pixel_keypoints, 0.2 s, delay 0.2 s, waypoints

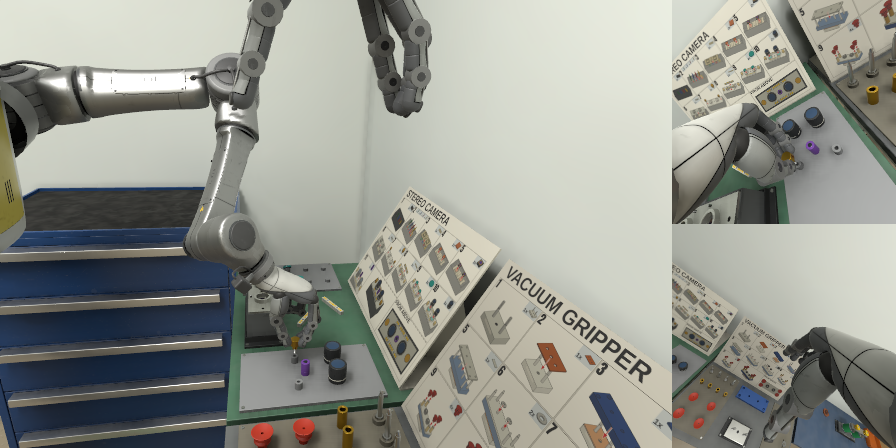R -10 -101 325, -4 95 32, 98 -2 19, 104, tips 9 -10 133, 25 112 135, 7 113 135, -11 113 131. L -76 212 781, -4 94 33, -93 8 -35, 9, tips 16 -37 134, 26 -61 135, 7 -62 135, -11 -45 62. Base. Camera 509, 4 -95 -32

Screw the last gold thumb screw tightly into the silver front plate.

R491091499404301499562310499 L451549507445638506456634506t502481494i497510496m499508496r500498499 B500500500
